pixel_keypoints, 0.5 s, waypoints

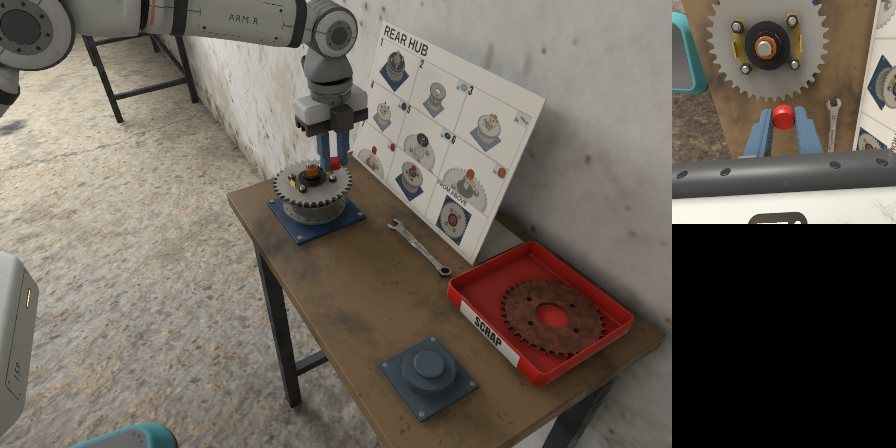R -3 -110 825, 4 76 65, 87 -34 35, 23. Base. Camera 605, -4 -76 -65

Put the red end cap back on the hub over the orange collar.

R469302565468396564479391554
